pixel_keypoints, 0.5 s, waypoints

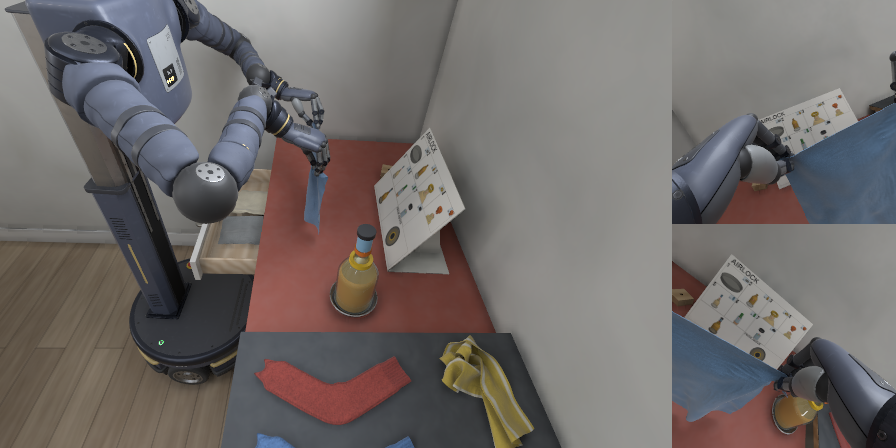R -51 -149 899, 12 71 69, 99 -12 -5, 0, tips 16 45 125, 22 55 127, 4 50 126, -13 47 122, -28 49 109. L -61 -303 1060, 40 86 32, -91 33 27, 0, tips 14 -40 125, 21 -51 126, 4 -48 125, -13 -47 122, -28 -49 110. Base. Camera 1572, 8 -72 -69

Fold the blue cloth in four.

R470357511t501518494i499488496m500495497r500500500l500500500 L462299507475358508481354508t502483494i499511496m500503498r500500500l501499500 B500500500
